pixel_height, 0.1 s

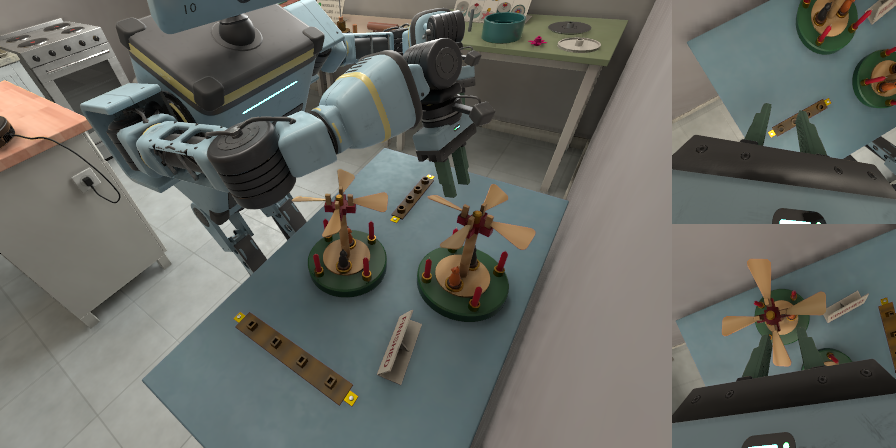R 177 409 498, 26 93 -25, -69 0 -72, 36. L 249 458 812, 9 91 -41, -97 0 -22, 36. Base. Camera 700, -7 70 71, 99 10 0

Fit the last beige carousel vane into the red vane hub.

R432185306500500500500 L451120242500500500500
